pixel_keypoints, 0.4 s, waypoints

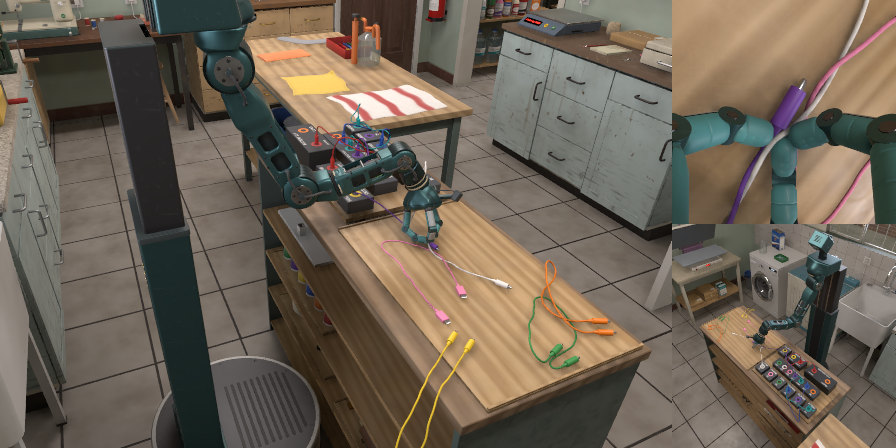R 235 51 1439, 9 99 12, -73 15 -66, 6, tips 0 -18 136, 11 7 136, -3 2 135. Base. Camera 1717, 1 -84 -54

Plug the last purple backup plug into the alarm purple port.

R584451493591518492586520495t500504498i496498497m504498497 B500500501
